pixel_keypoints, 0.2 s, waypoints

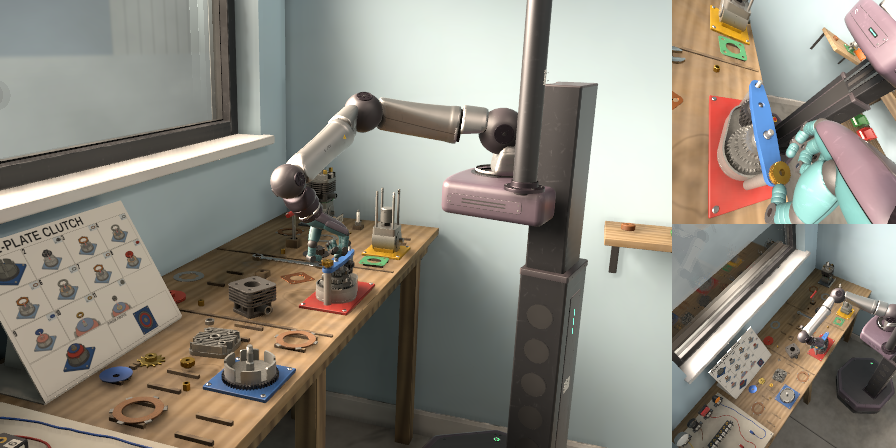R -18 90 1598, -1 97 25, 86 -12 50, 21, tips 17 22 106, 17 72 107, 6 43 74, -10 40 66, -21 39 60. Base. Camera 618, 1 -97 -26

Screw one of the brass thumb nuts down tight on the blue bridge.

R492482500489558498495551504t500500501i500500500m500500500r500500500l500500500 B500500500
